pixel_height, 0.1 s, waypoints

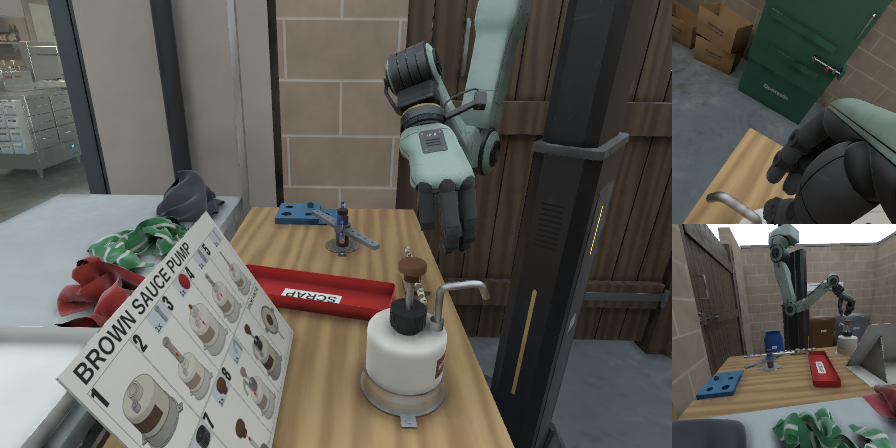R 173 248 564, 16 99 -1, -2 0 -100, 14, tips 20 38 148, 31 72 151, 8 71 150, -13 48 78. Base. Camera 531, 0 38 93, 100 -1 0

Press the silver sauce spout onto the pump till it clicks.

R445220307500500502520t500488500i499510499m500511500r500500501 B500500500
